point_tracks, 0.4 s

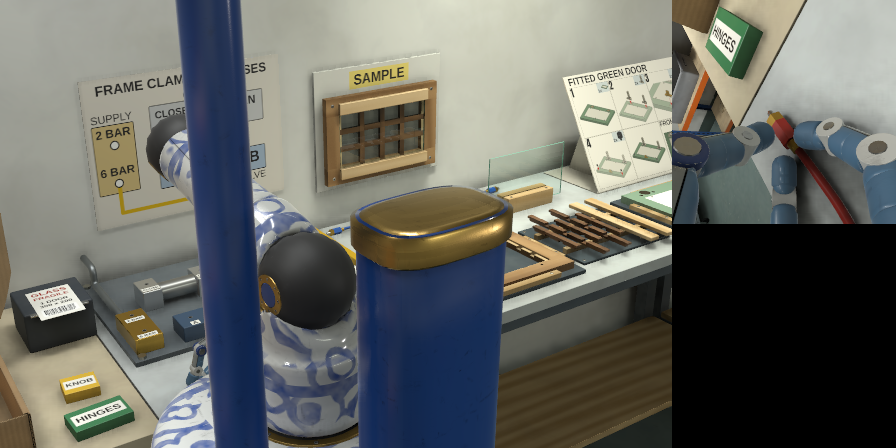R -214 255 1397, -68 71 -17, 51 63 58, 17, tips 0 -16 146, 14 8 145, -15 9 145. Base. Camera 1587, -2 -92 -38
0: (252.8, 328.7, 1.417)
1: (192.5, 377.8, 1.387)
2: (206.7, 390.3, 1.408)
3: (0.000, -0.016, 0.146)
4: (0.014, 0.008, 0.145)
5: (-0.015, 0.009, 0.145)
base: (0.000, 0.000, 0.000)

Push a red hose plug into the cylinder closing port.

0: (252.8, 333.1, 1.420)
1: (194.2, 383.7, 1.392)
2: (205.2, 393.2, 1.408)
3: (0.000, -0.010, 0.147)
4: (0.011, 0.006, 0.147)
5: (-0.011, 0.006, 0.146)
